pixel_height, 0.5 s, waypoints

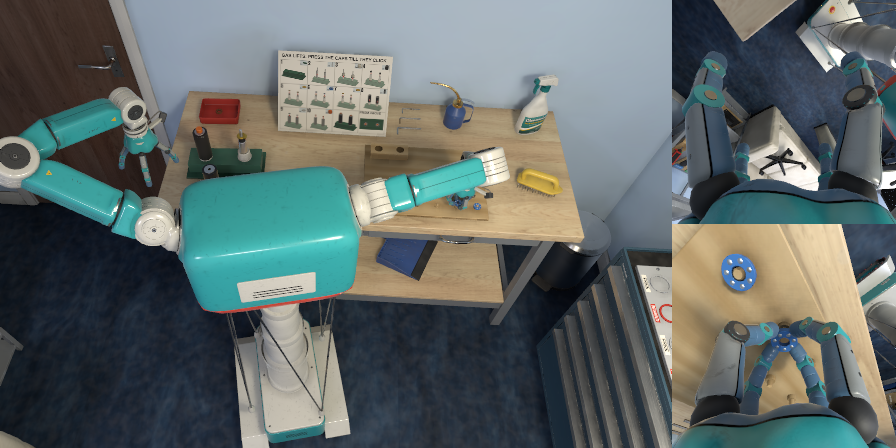R 471 1511 1133, 0 100 0, -98 0 -18, 20, tips 0 -16 122, 17 0 122, 0 17 123, -17 0 122. L -485 1160 989, -1 100 0, 98 1 19, 126, tips 0 73 123, 73 0 123, 0 -73 123, -73 0 123. Base. Camera 1552, 2 83 56, 100 -3 0

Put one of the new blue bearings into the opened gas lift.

R443174182500500500486t500510495i485500493m500484492r515500492 L148162392 B500500500
